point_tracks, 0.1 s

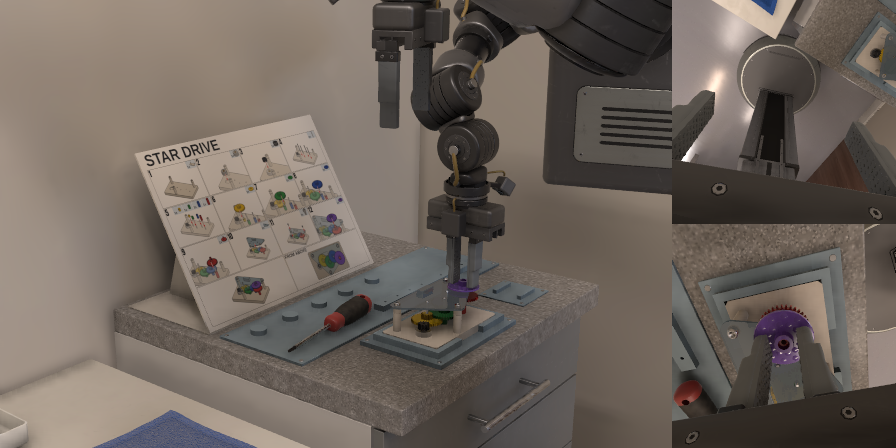R 197 82 1534, 0 96 29, 78 18 -60, 22. L 81 -133 1140, 0 96 29, 37 -27 89, 110. Camera 593, 0 -96 -29
0: (465.2, 201.2, 1.499)
1: (450.7, 273.2, 1.547)
2: (474.3, 278.9, 1.521)
10: (406.9, 0.5, 1.106)
11: (421.6, 98.4, 1.198)
12: (387.2, 116.9, 1.082)

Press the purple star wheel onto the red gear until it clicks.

0: (465.4, 201.3, 1.499)
1: (448.8, 272.8, 1.549)
2: (476.5, 279.6, 1.519)
10: (407.0, 0.6, 1.106)
11: (421.6, 98.5, 1.198)
12: (387.2, 117.1, 1.082)
